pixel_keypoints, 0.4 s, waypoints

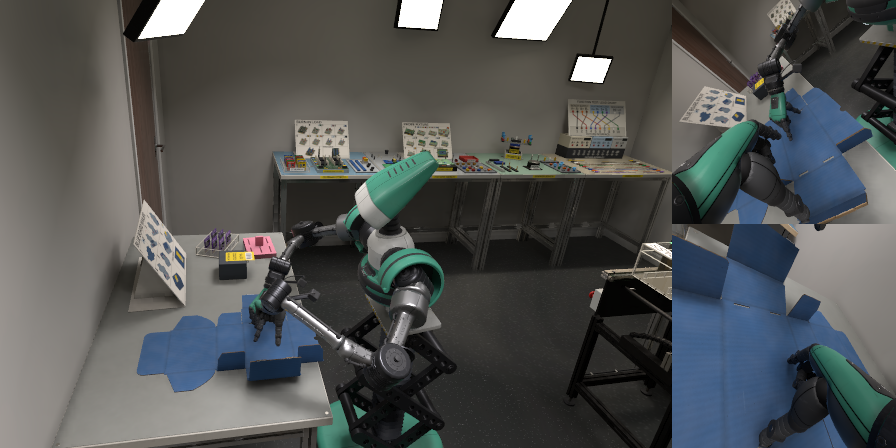R -238 359 1614, -7 92 39, -44 32 -84, 72, tips 15 -12 122, 14 106 124, 6 44 75, -10 40 66, -21 39 60. L -174 297 1359, -8 88 47, 24 47 -85, 72, tips 15 12 123, 16 -105 124, 7 -44 74, -9 -41 66, -21 -39 60. Base. Camera 1845, 7 -92 -40

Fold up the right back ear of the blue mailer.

R419597493423637485415651498t501522494i501478492m500500500r500500500l500500500 L427615574427677570428652564t501500500i500500500m500500500r500500500l501500499 B500500500
